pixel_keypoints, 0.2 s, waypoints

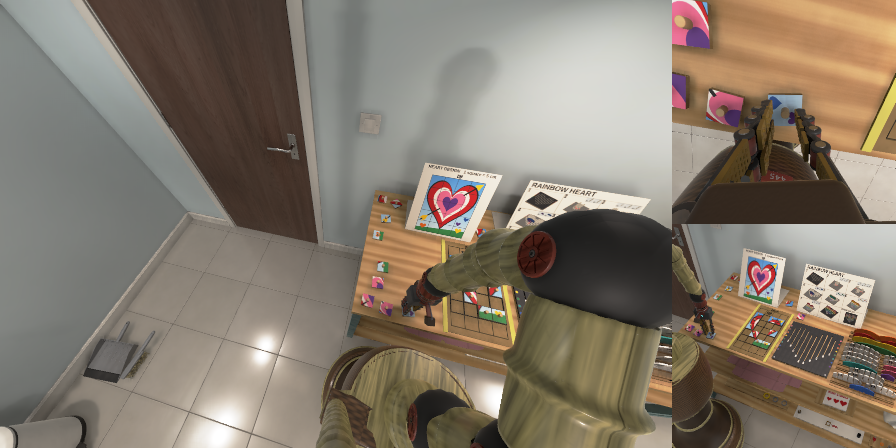R 279 313 839, 0 56 83, 100 0 0, 27. Base. Camera 905, 0 -56 -83

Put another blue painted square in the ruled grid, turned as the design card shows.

R582611516570624514575625514 B500500500
